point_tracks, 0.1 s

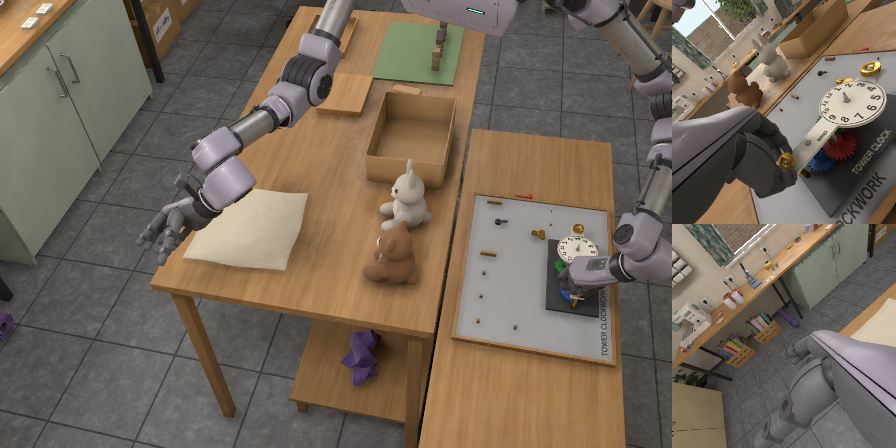R -359 53 1267, -52 85 -6, -51 -26 82, 96, tips 15 -12 123, 26 105 124, 5 106 125, -16 106 122, -40 102 103. L 552 148 1457, 3 67 75, 87 35 -35, 18, tips 15 -31 124, 22 -64 125, 5 -64 125, -12 -43 56, -28 -40 51. Base. Camera 1305, -6 -67 -74
0: (185.3, 198.2, 1.274)
1: (161.3, 258.7, 1.220)
2: (144.7, 241.7, 1.315)
3: (0.015, -0.012, 0.123)
4: (0.026, 0.105, 0.124)
5: (0.005, 0.106, 0.125)
6: (-0.016, 0.106, 0.122)
7: (-0.040, 0.102, 0.103)
10: (593.1, 255.2, 1.367)
11: (587.3, 291.8, 1.450)
12: (570.4, 285.2, 1.463)
13: (0.015, -0.031, 0.124)
14: (0.022, -0.064, 0.125)
15: (0.005, -0.064, 0.125)
16: (-0.012, -0.043, 0.056)
17: (-0.028, -0.040, 0.051)
base: (0.000, 0.000, 0.000)

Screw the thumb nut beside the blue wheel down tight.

0: (185.2, 198.1, 1.274)
1: (161.2, 258.7, 1.219)
2: (144.6, 241.7, 1.314)
10: (592.8, 256.6, 1.365)
11: (582.8, 292.3, 1.450)
12: (574.8, 285.2, 1.463)
13: (0.017, -0.045, 0.119)
14: (0.021, -0.056, 0.123)
15: (0.005, -0.057, 0.123)
17: (-0.027, -0.040, 0.051)
